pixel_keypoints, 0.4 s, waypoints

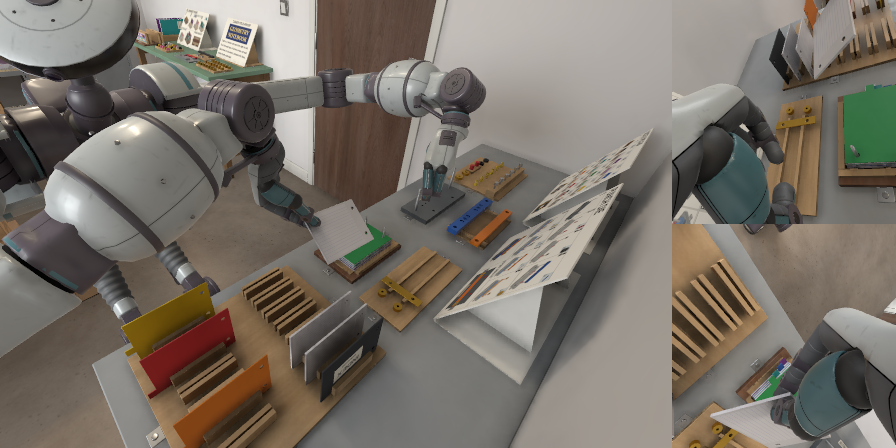R -52 -7 639, 73 58 37, -52 11 85, 0, tips 22 50 153, 26 67 155, 9 56 78. L 229 -75 802, -6 78 62, 30 -58 76, 12, tips 24 -35 133, 26 -81 135, 8 -54 93. Base. Camera 584, 6 -78 -62

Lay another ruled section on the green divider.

R438456699486485641484492636t505519493i503480491m500500500 L602388500590451497589458504t500500500i500500500m500499499 B500500500
